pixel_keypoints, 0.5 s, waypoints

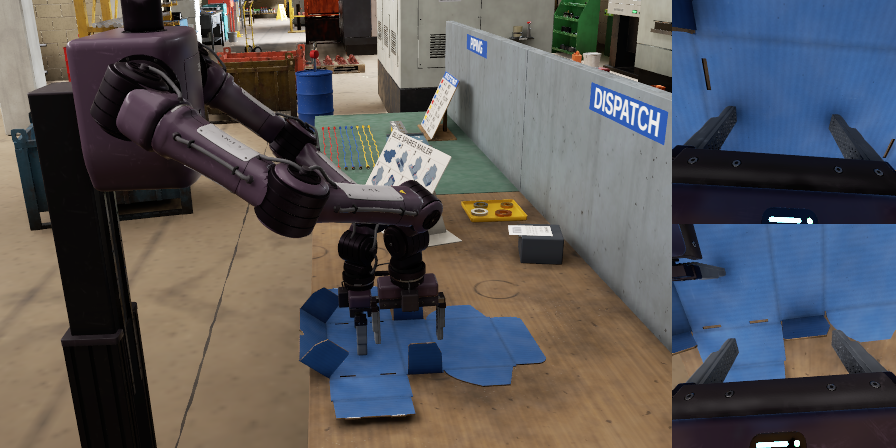R 142 215 1359, 6 91 40, 100 -7 0, 110. L 54 245 1523, 4 94 34, 3 34 -94, 109. Base. Camera 759, -4 -94 -34

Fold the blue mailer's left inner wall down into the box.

R582585502547667501613663502 L521596503524694501521648505
